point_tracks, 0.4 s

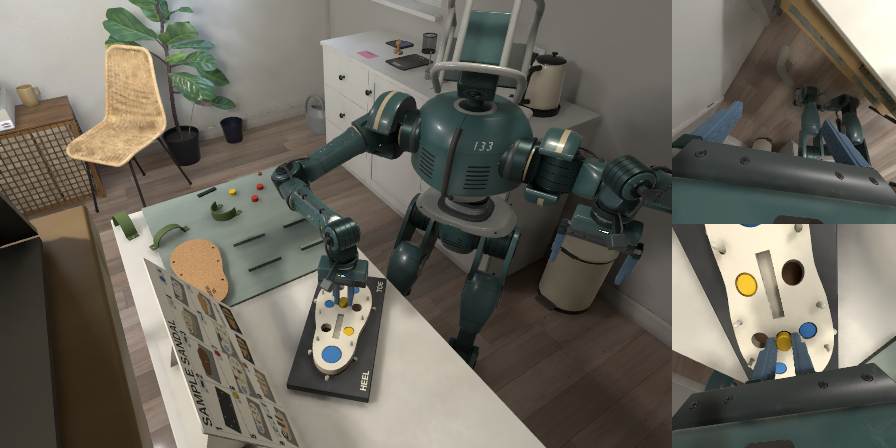R 19 184 1058, 2 78 63, -98 -10 16, 21. L 501 84 868, 2 78 63, -83 -34 44, 110. Base. Camera 876, -2 -77 -63
0: (342.1, 262.9, 0.982)
1: (351.0, 299.4, 1.054)
2: (334.3, 297.2, 1.061)
10: (607.8, 217.8, 0.792)
11: (551.1, 252.9, 0.896)
12: (621.7, 277.4, 0.839)
base: (0.000, 0.000, 0.000)

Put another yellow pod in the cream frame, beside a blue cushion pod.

0: (342.2, 265.1, 0.986)
1: (354.1, 301.6, 1.057)
2: (331.3, 298.5, 1.066)
